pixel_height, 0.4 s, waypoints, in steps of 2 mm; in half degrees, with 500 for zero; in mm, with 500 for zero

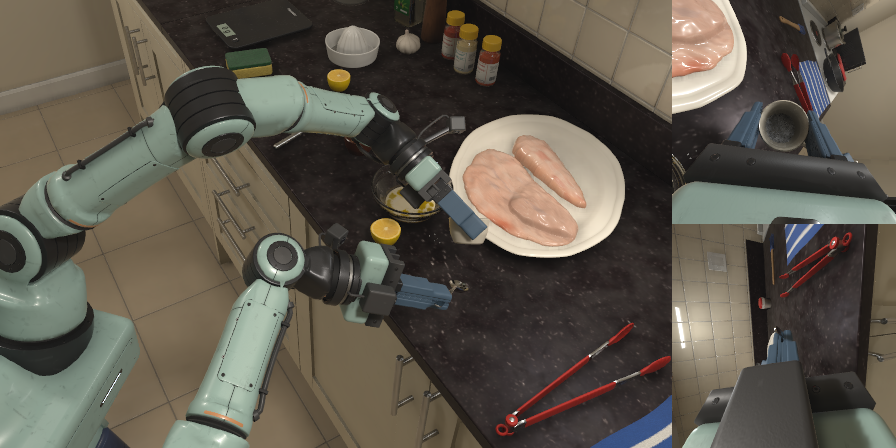R 133 684 556, 93 35 8, -31 89 -34, 1. L 206 709 709, 67 45 -59, -18 -67 -72, 59. Camera 1722, 0 70 71, 100 0 0

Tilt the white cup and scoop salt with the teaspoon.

R437295519500500500499 L474219513459492500489
